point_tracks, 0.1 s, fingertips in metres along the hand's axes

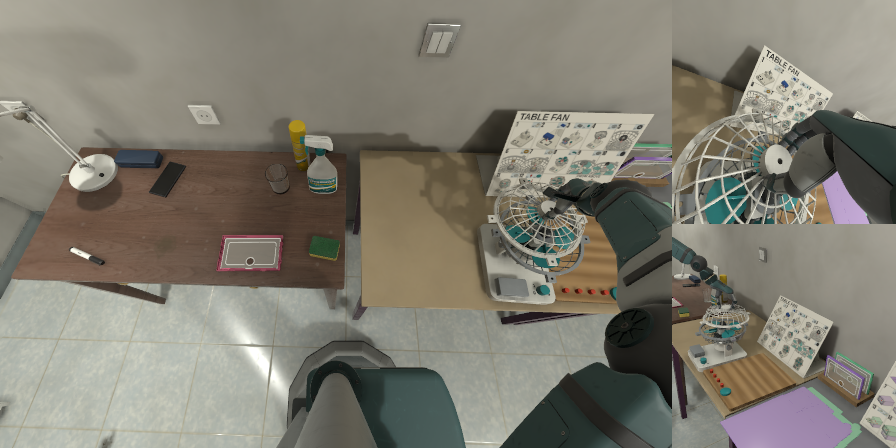R 563 -41 709, 1 43 90, 62 -71 33, 40, tips 15 18 124, 21 74 125, 3 73 125. Base. Head 90 65. Camera 884, 0 -42 -91
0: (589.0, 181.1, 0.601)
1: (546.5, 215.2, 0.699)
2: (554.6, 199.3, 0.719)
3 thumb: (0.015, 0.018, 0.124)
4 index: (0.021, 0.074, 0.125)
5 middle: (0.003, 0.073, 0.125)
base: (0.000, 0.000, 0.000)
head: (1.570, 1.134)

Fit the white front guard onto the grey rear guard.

0: (598.4, 195.2, 0.602)
1: (555.3, 225.1, 0.703)
2: (562.0, 213.2, 0.718)
3 thumb: (0.018, 0.049, 0.115)
4 index: (0.020, 0.052, 0.120)
5 middle: (0.004, 0.062, 0.121)
